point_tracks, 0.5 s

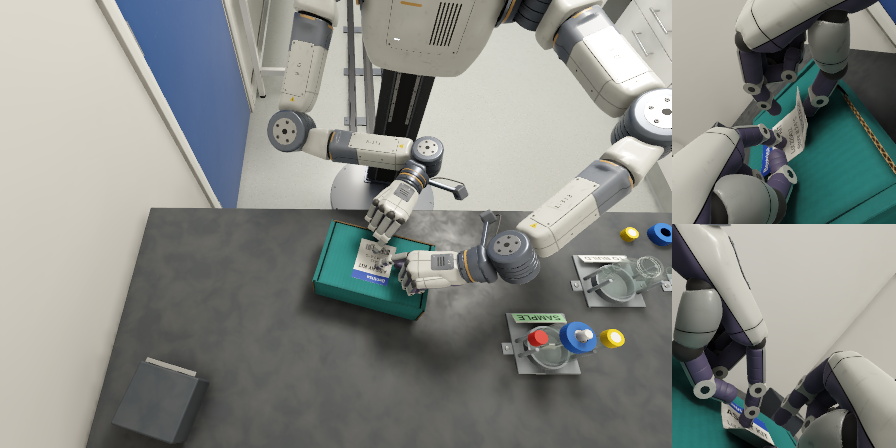R 90 45 776, -46 82 33, -30 20 -93, 10, tips 16 28 124, 16 62 125, 6 44 67, -10 40 59, -22 41 54. L 148 121 777, -30 55 78, 94 29 15, 0, tips 33 -78 94, 31 -112 120, 5 -40 64, -10 -38 59, -22 -37 55. Base. Camera 1638, 1 -46 -89
0: (408.0, 195.8, 0.737)
1: (379.2, 242.6, 0.790)
2: (376.5, 246.3, 0.762)
3: (0.016, 0.028, 0.124)
4: (0.016, 0.062, 0.125)
5: (0.006, 0.044, 0.067)
6: (-0.010, 0.040, 0.059)
7: (-0.022, 0.041, 0.054)
10: (434.6, 252.9, 0.683)
11: (409.9, 282.0, 0.778)
12: (401.1, 279.4, 0.775)
13: (0.033, -0.078, 0.094)
14: (0.031, -0.112, 0.120)
15: (0.005, -0.040, 0.064)
16: (-0.010, -0.038, 0.059)
17: (-0.022, -0.037, 0.055)
base: (0.000, 0.000, 0.000)

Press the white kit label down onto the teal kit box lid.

0: (410.6, 186.9, 0.745)
1: (382.0, 233.8, 0.798)
2: (379.4, 237.2, 0.770)
3: (0.014, 0.028, 0.124)
5: (0.006, 0.044, 0.074)
6: (-0.010, 0.040, 0.064)
7: (-0.021, 0.039, 0.059)
10: (432.7, 253.7, 0.688)
11: (409.5, 282.9, 0.783)
12: (400.8, 280.4, 0.781)
13: (0.032, -0.078, 0.095)
14: (0.028, -0.104, 0.124)
